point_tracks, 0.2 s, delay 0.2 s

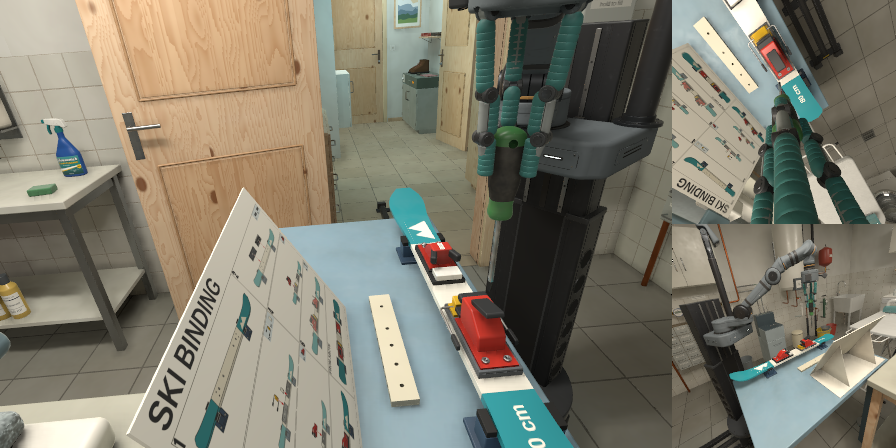R 179 -68 395, 7 89 44, 97 -16 17, 31. Base. Camera 471, -7 -89 -45
0: (522.9, 30.5, 0.342)
1: (483.5, 161.5, 0.390)
2: (526.9, 155.2, 0.399)
base: (0.000, 0.000, 0.000)

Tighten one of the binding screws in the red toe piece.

0: (499.8, 27.4, 0.383)
1: (481.9, 147.3, 0.424)
2: (491.6, 139.6, 0.449)
